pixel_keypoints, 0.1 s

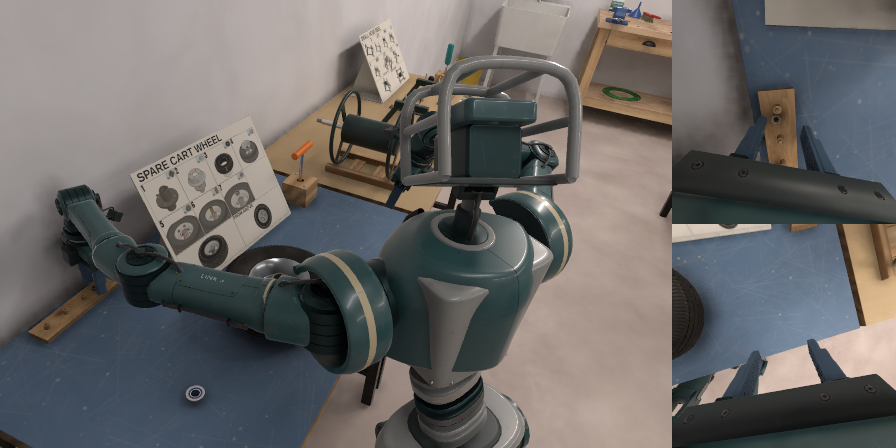R 147 -70 1263, -28 63 72, 46 -57 68, 64. L -532 129 1148, -9 82 56, 76 42 -49, 48. Base. Camera 844, 10 -82 -56

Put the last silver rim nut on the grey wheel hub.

R579402500 L251528507268604506252582506 B500500500
